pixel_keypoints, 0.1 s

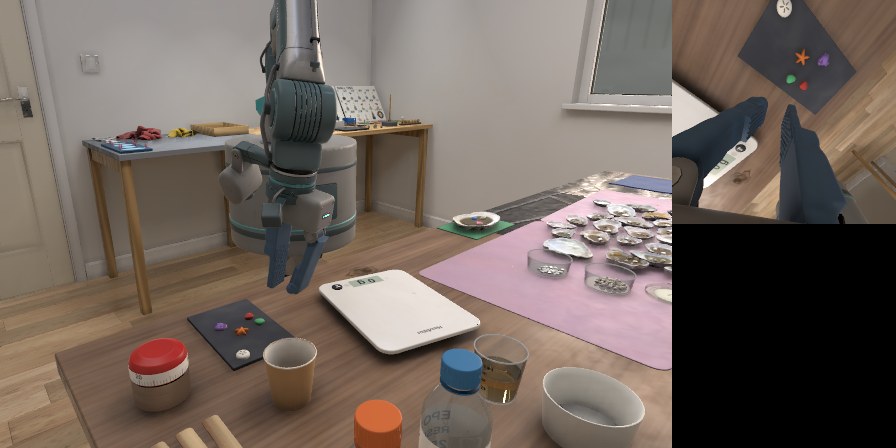R -84 81 667, -16 90 40, -85 -33 40, 22. Base. Camera 346, 0 -95 -31

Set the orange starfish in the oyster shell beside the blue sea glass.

R421500448424622452403602457 B500500500
